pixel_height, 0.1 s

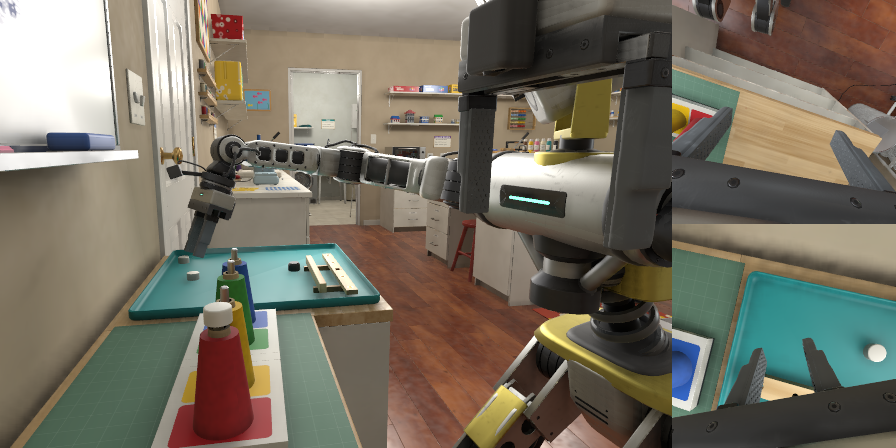R -280 199 821, -30 92 -23, -61 0 79, 42. L 122 36 257, 0 100 0, 31 0 -95, 110. Base. Camera 304, 0 18 98, 100 0 0

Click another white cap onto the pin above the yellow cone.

R193252085501506499500 L534206269
